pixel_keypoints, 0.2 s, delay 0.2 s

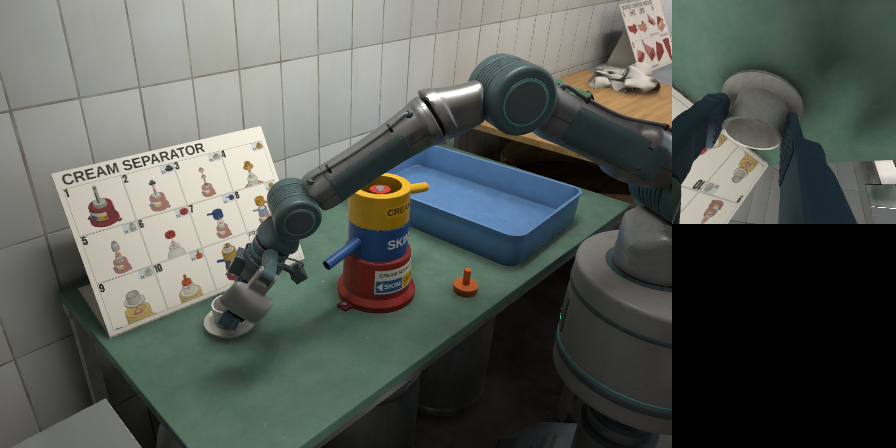R -187 167 961, -49 77 41, 0 48 -88, 57. Base. Camera 637, 0 -88 -47

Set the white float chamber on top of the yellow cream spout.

R422525474396586474389623478 B500500500
